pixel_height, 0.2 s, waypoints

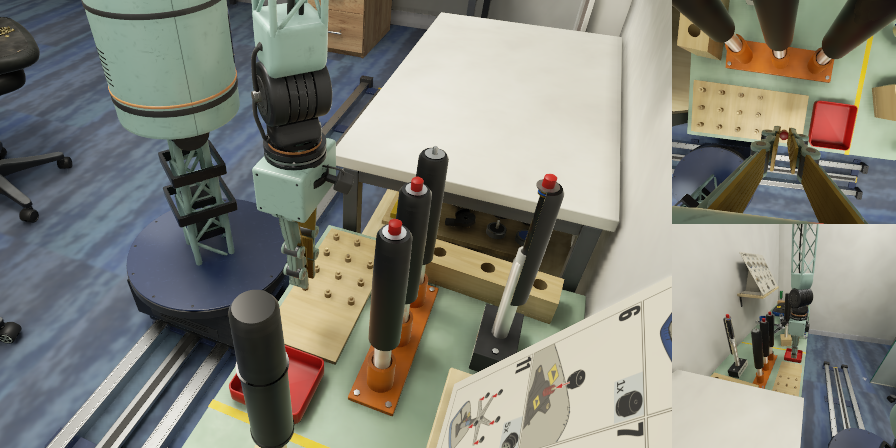R -58 652 632, 0 100 -1, -39 -1 -92, 15. Base. Camera 799, 0 65 76, 100 0 0

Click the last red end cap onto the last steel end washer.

R316245192501500500485 B500500500
